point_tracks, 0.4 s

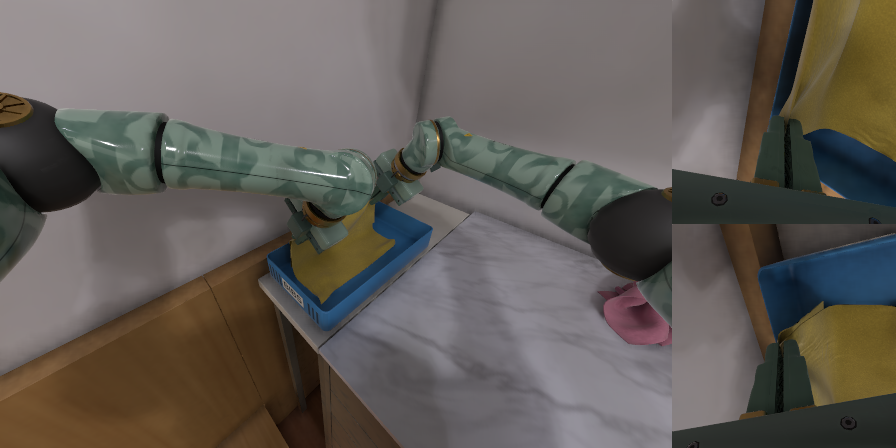R 93 -64 613, -39 39 83, 55 83 -13, 3. L -72 25 492, -40 39 83, 54 83 -12, 3. Base. Head 2 36. Camera 418, 0 -81 -59
0: (402.4, 169.6, 0.514)
1: (369.8, 193.6, 0.615)
2: (375.0, 201.0, 0.612)
10: (319.9, 209.4, 0.392)
11: (301.7, 240.2, 0.490)
12: (295.8, 230.8, 0.493)
base: (0.000, 0.000, 0.000)
head: (0.036, 0.629)

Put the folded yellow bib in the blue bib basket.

0: (403.9, 173.0, 0.515)
1: (371.9, 197.7, 0.616)
2: (377.6, 205.4, 0.612)
10: (322.0, 213.0, 0.393)
11: (305.0, 245.7, 0.490)
12: (298.4, 235.6, 0.494)
